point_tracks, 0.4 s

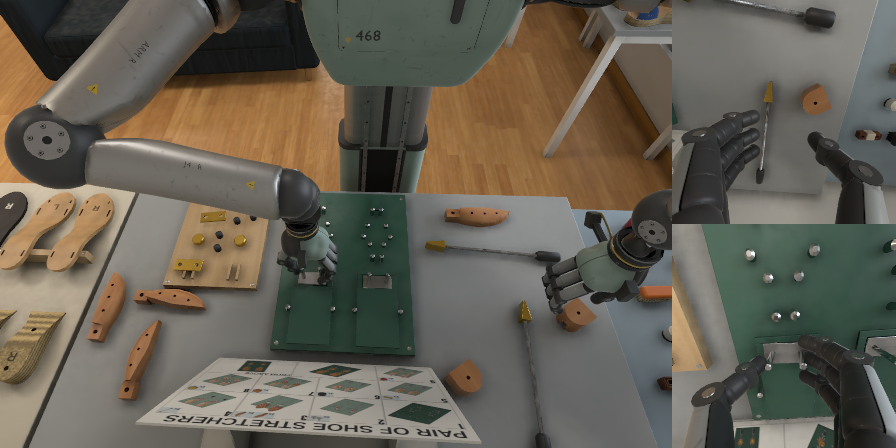R -56 97 828, 3 60 80, 100 1 -5, 42, tips 0 -29 145, 23 24 146, 0 31 147, -23 24 146. L 422 127 677, 1 57 82, 100 3 -4, 55, tips 0 37 145, 23 -35 146, 0 -36 147, -23 -35 146. Base. Camera 775, -2 -57 -82
0: (303.4, 236.0, 0.732)
1: (294.6, 268.0, 0.829)
2: (323.4, 268.4, 0.826)
3: (0.000, -0.029, 0.145)
4: (0.023, 0.024, 0.146)
5: (0.000, 0.031, 0.147)
6: (-0.023, 0.024, 0.146)
10: (616.2, 262.3, 0.578)
11: (598.0, 296.4, 0.675)
12: (554.3, 294.7, 0.678)
13: (0.000, 0.037, 0.145)
14: (0.023, -0.035, 0.146)
15: (0.000, -0.036, 0.147)
16: (-0.023, -0.035, 0.146)
base: (0.000, 0.000, 0.000)

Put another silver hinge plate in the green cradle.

0: (306.5, 244.9, 0.725)
1: (298.9, 270.3, 0.828)
2: (320.7, 271.1, 0.828)
3: (0.000, -0.024, 0.144)
5: (0.000, 0.023, 0.145)
10: (616.0, 262.3, 0.578)
11: (598.1, 296.4, 0.675)
12: (554.1, 294.7, 0.678)
15: (0.000, -0.036, 0.146)
